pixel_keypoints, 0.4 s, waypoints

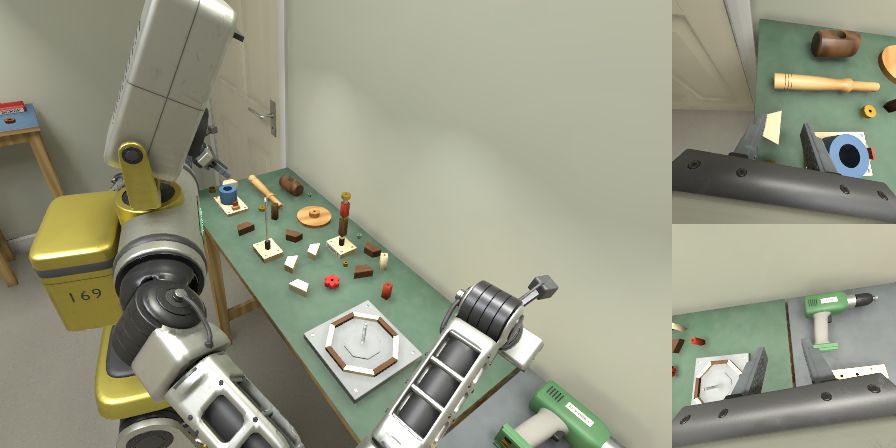R 270 194 640, 41 42 81, 66 47 -58, 46. L -397 -189 1408, 53 49 69, 42 56 -72, 46. Base. Camera 780, 7 -81 -59

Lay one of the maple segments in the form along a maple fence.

R657653500 L368405526394439529389427527 B500500500
